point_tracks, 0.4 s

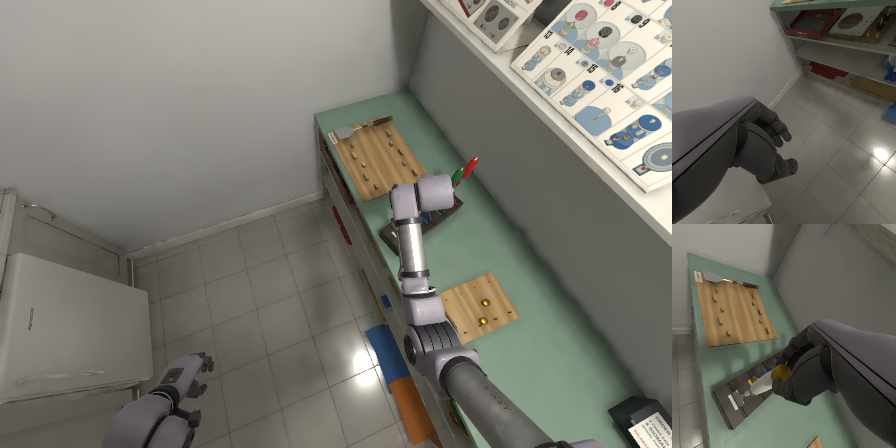R 244 -71 781, -1 44 90, 43 -81 40, 17, tips 14 31 124, 22 63 125, 5 63 125, -12 43 56, -28 40 51. L -339 399 672, 3 62 79, 7 78 -62, 26, tips 15 -26 124, 22 -68 126, 5 -68 126, -11 -40 66, -27 -38 59. Base. Camera 993, 0 -44 -90
0: (429.6, 175.2, 0.673)
1: (414.2, 204.1, 0.773)
2: (417.9, 194.7, 0.788)
3: (0.014, 0.031, 0.124)
4: (0.022, 0.063, 0.125)
5: (0.005, 0.063, 0.125)
6: (-0.012, 0.043, 0.056)
7: (-0.028, 0.040, 0.051)
10: (181.5, 368.8, 0.578)
11: (202.1, 387.4, 0.658)
12: (206.4, 366.7, 0.687)
13: (0.015, -0.026, 0.124)
14: (0.022, -0.068, 0.126)
15: (0.005, -0.068, 0.126)
16: (-0.011, -0.040, 0.066)
17: (-0.027, -0.038, 0.059)
base: (0.000, 0.000, 0.000)

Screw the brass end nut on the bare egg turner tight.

0: (428.7, 174.4, 0.674)
1: (412.5, 199.5, 0.781)
2: (419.3, 198.0, 0.783)
3: (0.016, 0.044, 0.120)
4: (0.021, 0.056, 0.123)
5: (0.005, 0.057, 0.122)
6: (-0.012, 0.042, 0.056)
7: (-0.027, 0.040, 0.051)
10: (181.6, 368.7, 0.578)
11: (202.2, 387.3, 0.658)
12: (206.6, 366.6, 0.687)
14: (0.023, -0.068, 0.126)
16: (-0.012, -0.040, 0.065)
